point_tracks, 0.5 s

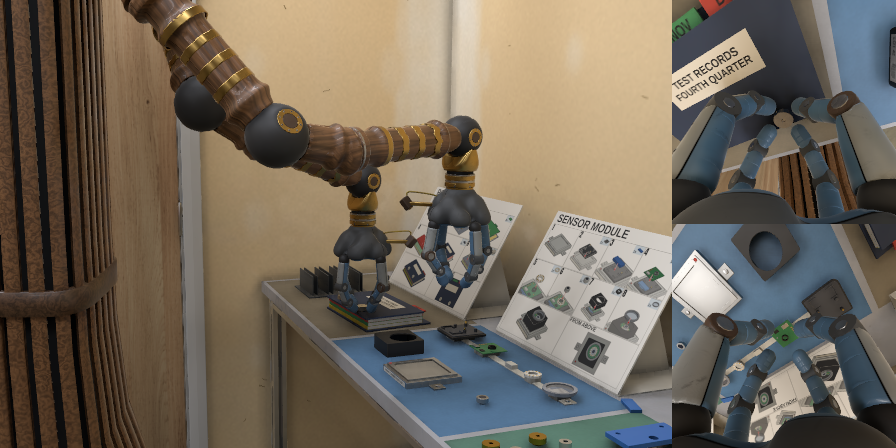R 245 105 1644, -1 99 17, 90 -7 42, 40, tips 0 -30 179, 30 0 179, 0 29 178, -30 0 179. L 60 180 1853, 0 99 16, 67 12 -73, 34, tips 0 27 179, 27 0 178, 0 -27 178, -27 0 179. Base. Camera 525, 0 -99 -16
0: (457.7, 216.6, 1.623)
1: (443.3, 276.4, 1.632)
2: (468.0, 273.7, 1.657)
3: (0.000, -0.030, 0.179)
4: (0.030, 0.000, 0.179)
5: (0.000, 0.029, 0.178)
6: (-0.030, 0.000, 0.179)
10: (361.7, 250.3, 1.834)
11: (369.8, 304.2, 1.833)
12: (353.3, 299.7, 1.872)
13: (0.000, 0.027, 0.179)
14: (0.027, 0.000, 0.178)
15: (0.000, -0.027, 0.178)
16: (-0.027, 0.000, 0.179)
base: (0.000, 0.000, 0.000)

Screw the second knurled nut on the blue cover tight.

0: (457.9, 216.7, 1.623)
1: (443.4, 276.5, 1.631)
2: (468.3, 273.8, 1.656)
4: (0.031, 0.000, 0.179)
5: (0.000, 0.030, 0.179)
6: (-0.029, 0.000, 0.179)
10: (361.5, 251.0, 1.836)
11: (366.8, 304.1, 1.841)
12: (355.6, 300.9, 1.869)
13: (0.000, 0.017, 0.179)
14: (0.021, 0.000, 0.179)
15: (0.000, -0.020, 0.179)
16: (-0.018, 0.000, 0.179)
